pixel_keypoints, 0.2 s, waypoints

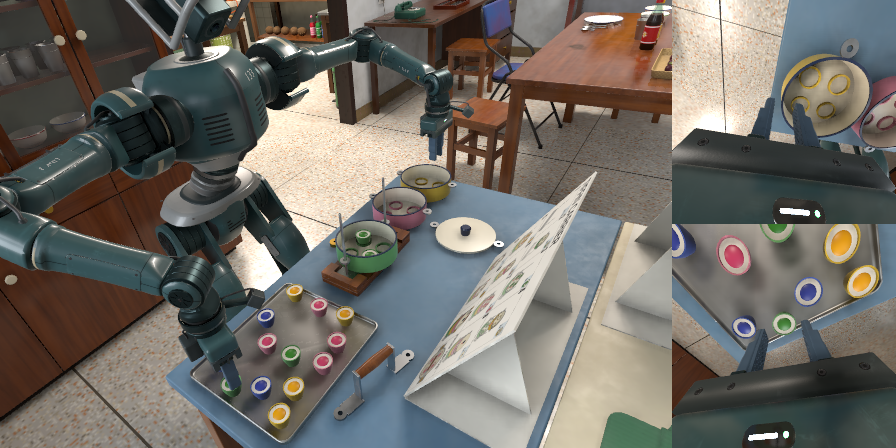R -189 253 733, 11 81 57, 61 40 -69, 47. L 294 -207 1251, 10 82 56, -60 50 -62, 27. Base. Camera 667, -11 -81 -57

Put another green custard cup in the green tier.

R374656515384707512401744512 L599335500 B500500500
